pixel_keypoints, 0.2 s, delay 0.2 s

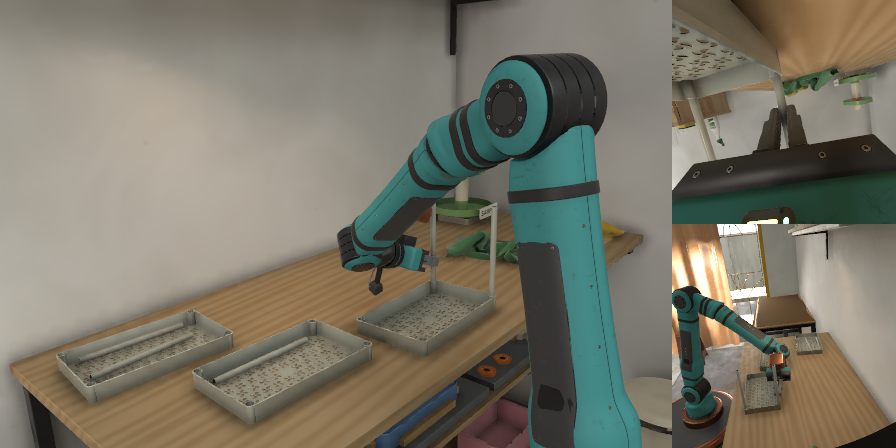R 215 83 1327, 75 16 64, -62 -17 77, 11. Base. Camera 518, -4 -96 -26

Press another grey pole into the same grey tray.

R557544500600557496586550503 B500500500
